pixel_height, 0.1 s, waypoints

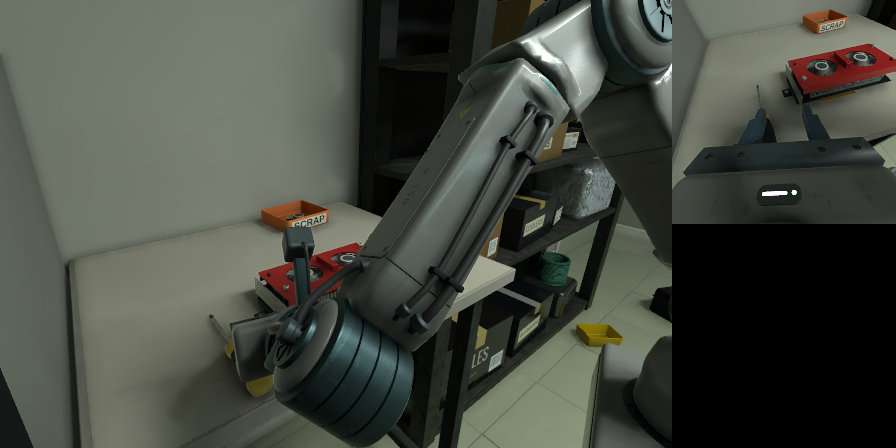R -75 265 359, -36 45 82, 91 -1 41, 51. Base. Camera 332, 0 35 94, 100 0 0

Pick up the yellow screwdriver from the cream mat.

R256348052513477507500 B501500500
